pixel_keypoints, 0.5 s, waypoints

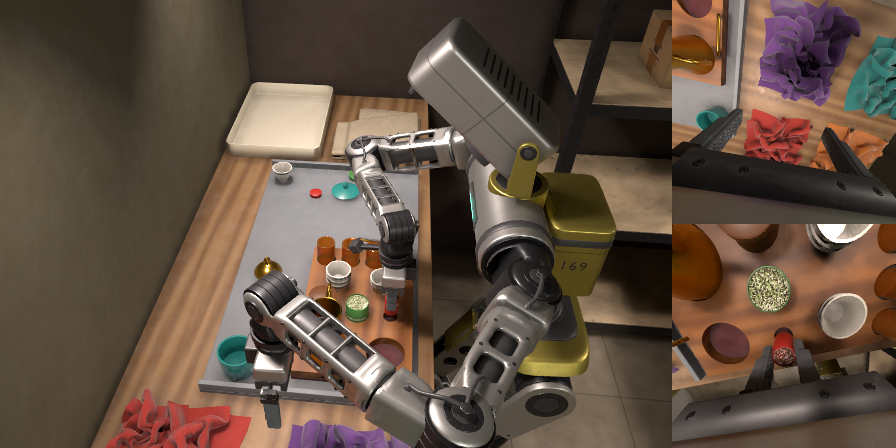R 122 164 1301, 1 76 65, 11 -65 75, 28. L -88 261 947, 0 76 65, -10 64 -76, 110. Base. Camera 1063, 0 -76 -65

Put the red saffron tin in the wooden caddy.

R557558507554627509555606504 L439670500 B500500500
